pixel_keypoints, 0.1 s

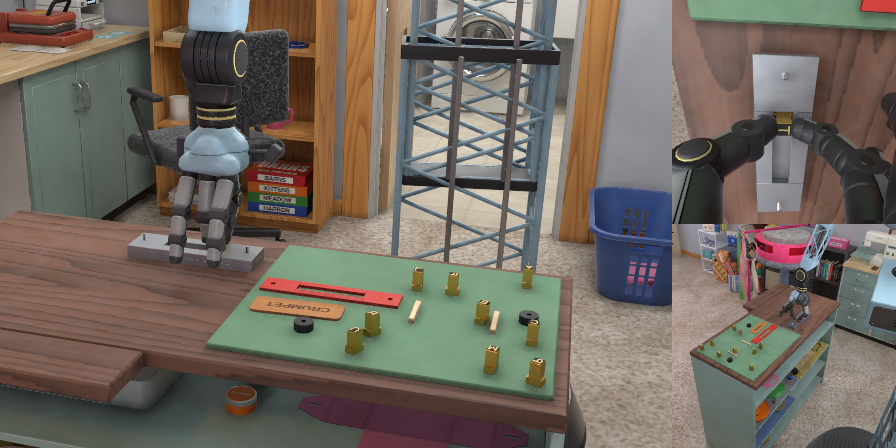R -184 16 1410, -2 95 30, -26 29 -92, 8, tips 0 -17 175, 30 96 176, 0 14 177, -30 94 176. Camera 1359, 3 -94 -35

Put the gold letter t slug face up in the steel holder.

R382403500386511497381516503t500508497i500500500m500489495r500500500
